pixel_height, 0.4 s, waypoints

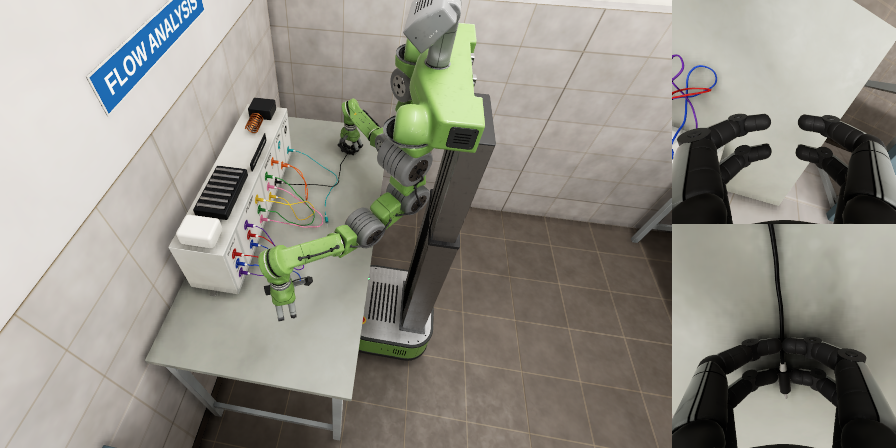R 72 1285 1511, 0 100 0, -89 0 46, 0, tips 18 -9 132, 18 6 132, -18 13 130, -18 -14 131. L -153 1091 551, 0 100 1, 23 1 -97, 26, tips 18 21 131, 18 -21 130, -18 -21 131, -18 21 131. Base. Camera 1284, 0 78 63, 100 0 0

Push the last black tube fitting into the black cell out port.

R348151000t500528473i500463458m500463465r500538463 L285305193500500500499t500500500i500500500m500500500r500500500 B500500500
